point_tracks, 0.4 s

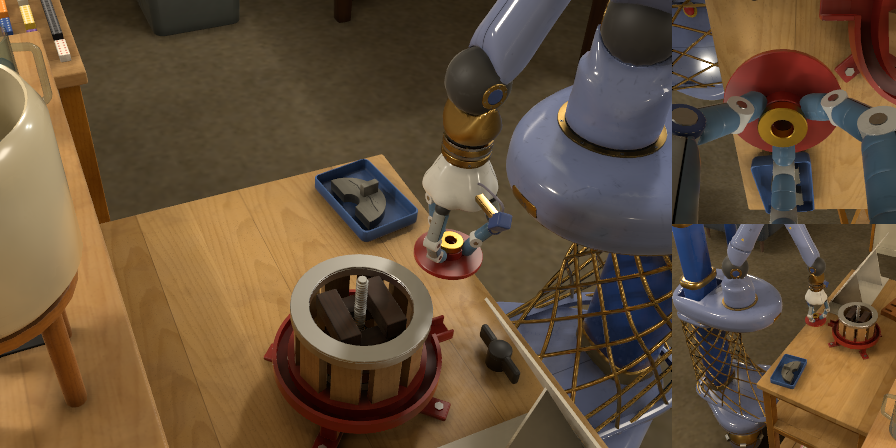R 150 27 1035, -3 74 67, -99 -10 7, 28, tips 0 -22 146, 18 11 146, -20 11 146. Base. Camera 843, 3 -74 -68
0: (461.1, 172.3, 0.955)
1: (466.7, 245.2, 1.034)
2: (430.3, 241.4, 1.037)
3: (0.000, -0.022, 0.146)
4: (0.018, 0.011, 0.146)
5: (-0.020, 0.011, 0.146)
base: (0.000, 0.000, 0.000)

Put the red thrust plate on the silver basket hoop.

0: (434.0, 142.2, 0.860)
1: (436.4, 223.9, 0.941)
2: (408.6, 221.0, 0.943)
3: (0.000, -0.001, 0.136)
4: (-0.005, -0.005, 0.131)
5: (0.003, -0.004, 0.132)
